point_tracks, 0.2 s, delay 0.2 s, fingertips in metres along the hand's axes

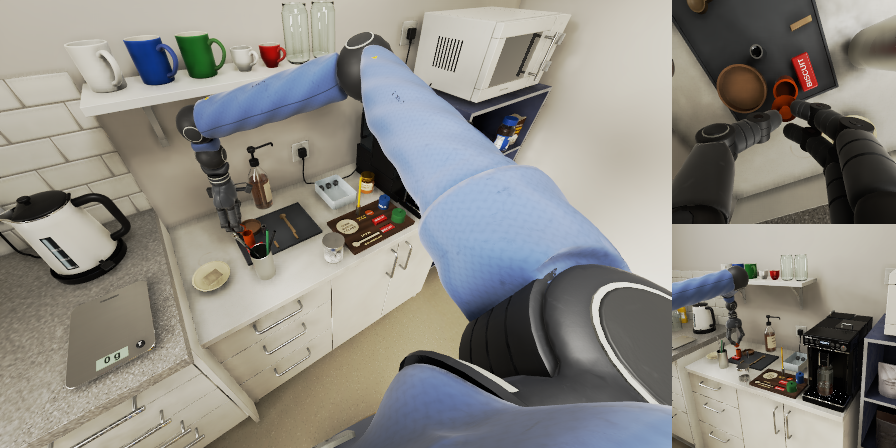R -343 -1 911, 1 72 69, 10 69 -72, 5, tips 0 -14 176, 15 16 178, -15 10 176. Base. Head -34 44. Camera 744, 0 -72 -69
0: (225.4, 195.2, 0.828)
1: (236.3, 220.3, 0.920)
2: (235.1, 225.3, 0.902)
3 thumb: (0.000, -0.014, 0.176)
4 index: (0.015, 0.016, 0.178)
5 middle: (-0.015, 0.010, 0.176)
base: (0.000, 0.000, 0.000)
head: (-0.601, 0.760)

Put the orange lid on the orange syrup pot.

0: (232.2, 199.3, 0.841)
1: (242.0, 224.2, 0.931)
2: (241.2, 228.1, 0.917)
3 thumb: (0.000, -0.013, 0.176)
4 index: (0.015, 0.012, 0.177)
5 middle: (-0.015, 0.011, 0.177)
head: (-0.600, 0.759)
